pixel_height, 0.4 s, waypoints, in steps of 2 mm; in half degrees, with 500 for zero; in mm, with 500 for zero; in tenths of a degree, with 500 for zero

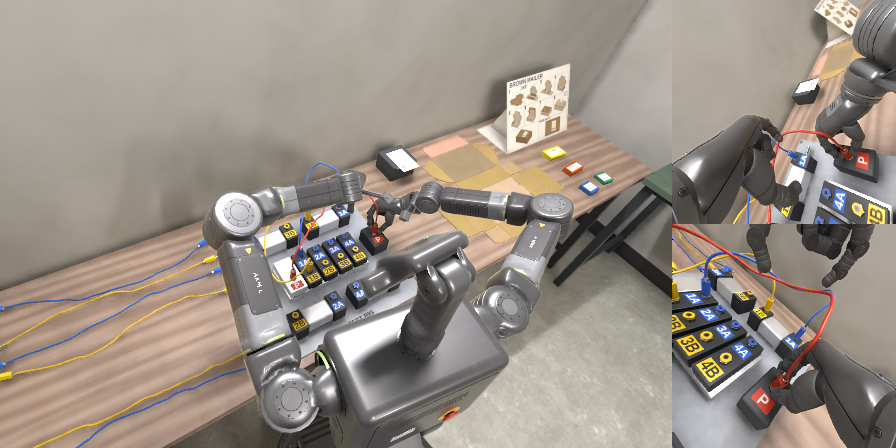R 224 968 819, -16 98 -9, -79 -7 61, 12, tips 17 32 125, 24 59 126, 6 58 126, -10 43 56, -22 42 51. L 137 836 809, 5 98 19, -23 19 -96, 44, tips 15 -6 120, 15 -87 121, 6 -44 74, -10 -41 66, -21 -39 59. Base. Camera 1863, 7 76 64, 100 -10 0

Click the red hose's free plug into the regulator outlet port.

R376223452500500500517t499491500i500509500m500511500r500500503l501497503 L349178561500500500499t500501500i500500500m500500500r500500500l500500500 B500500500
